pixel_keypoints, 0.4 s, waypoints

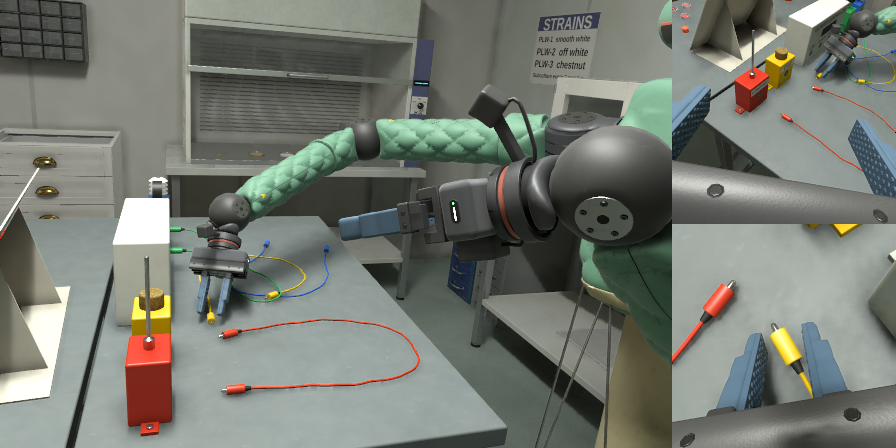R -247 167 1080, -10 91 -40, -99 -9 6, 29. L 56 -1 546, -72 13 69, 68 -9 73, 110. Camera 512, 7 -96 -28

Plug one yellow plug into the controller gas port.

R387546503387632503363629504 L665469500590488500512505500
